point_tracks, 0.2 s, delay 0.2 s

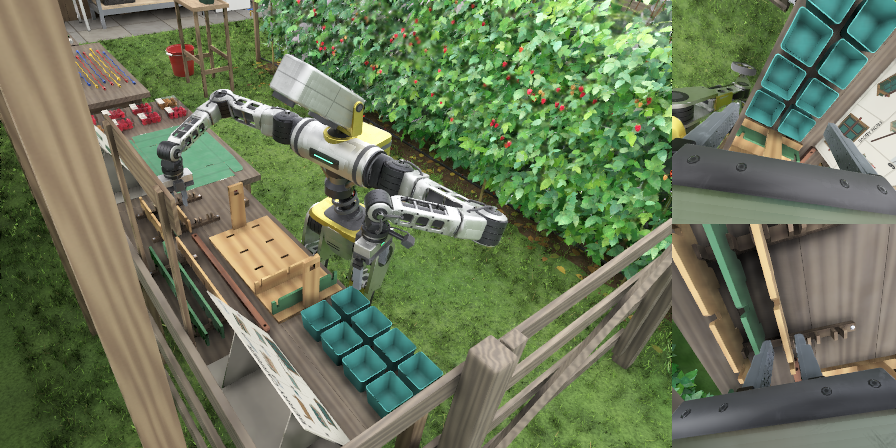R -548 -70 1705, -3 79 61, 81 -34 48, 28. L 88 122 1253, -4 79 61, -58 48 -66, 110. Base. Camera 1105, 4 -79 -61
0: (172.9, 173.8, 1.632)
1: (172.0, 205.2, 1.694)
2: (185.3, 200.8, 1.717)
10: (373.6, 234.4, 1.179)
11: (355.2, 284.5, 1.210)
12: (382.4, 257.2, 1.296)
base: (0.000, 0.000, 0.000)

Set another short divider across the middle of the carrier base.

0: (172.8, 174.5, 1.635)
1: (171.8, 205.8, 1.696)
2: (185.0, 201.5, 1.720)
10: (373.6, 234.4, 1.180)
11: (355.3, 284.6, 1.210)
12: (382.4, 257.2, 1.296)
